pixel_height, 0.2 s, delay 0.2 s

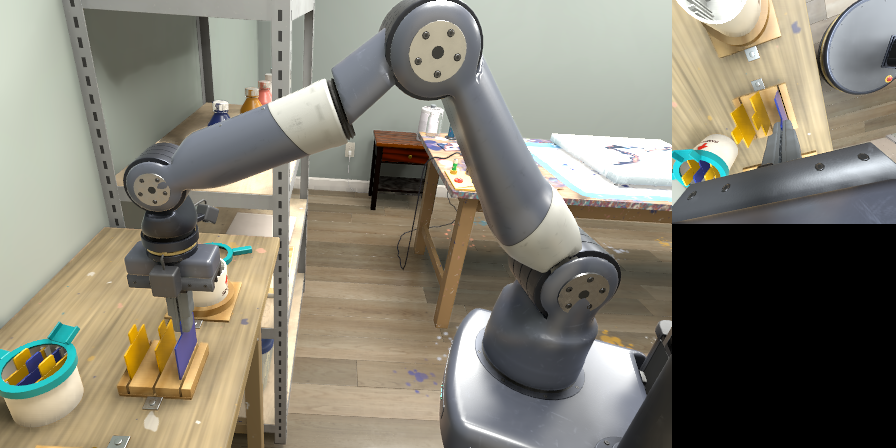R -195 429 478, 0 100 0, 100 0 -1, 1. Camera 536, 3 47 88, 100 -6 0

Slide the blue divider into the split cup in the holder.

R182264180500465501499
